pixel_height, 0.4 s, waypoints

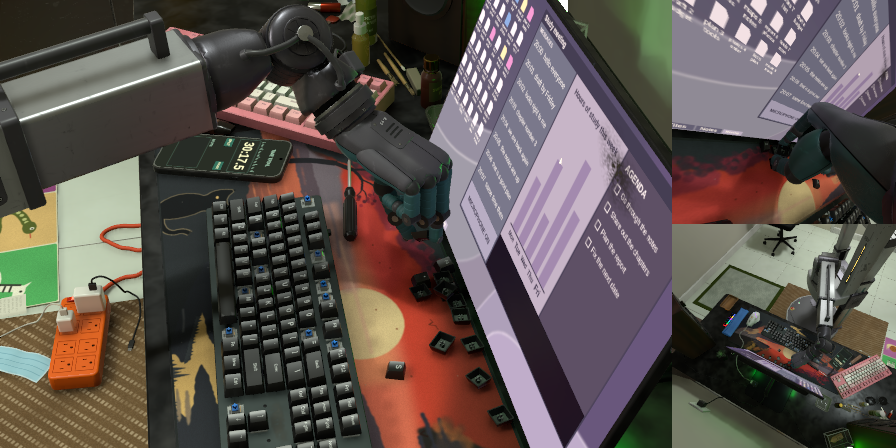R 57 685 820, 8 98 -17, 89 -15 -42, 0, tips 16 35 122, 15 64 122, 7 34 81, -8 30 73, -17 31 66. Camera 739, -3 63 77, 100 4 0

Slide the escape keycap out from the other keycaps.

R414226045470488516500t500504499i501498500m500500500r500500499l500500501
